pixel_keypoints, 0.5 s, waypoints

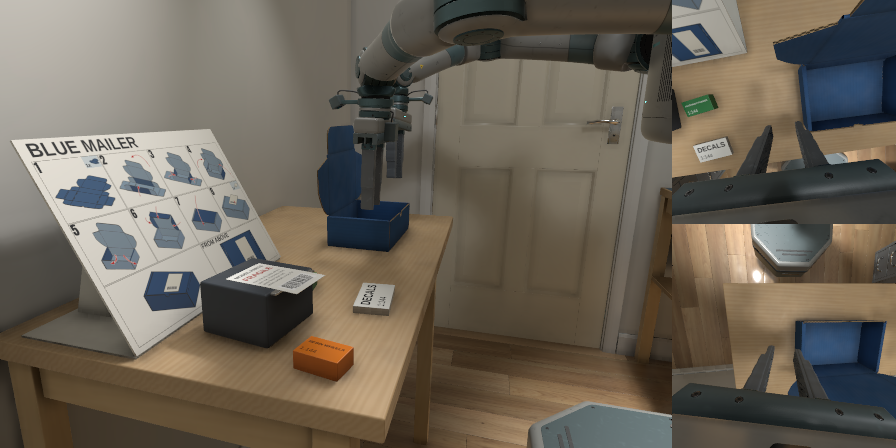R 159 -136 1227, -1 100 10, -47 8 -88, 36. L 71 -47 924, -3 97 24, 33 -22 92, 42. Base. Camera 1055, 0 -97 -24

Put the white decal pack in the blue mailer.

R555350537565414499547408519 L541405331537501345530514333 B500500500
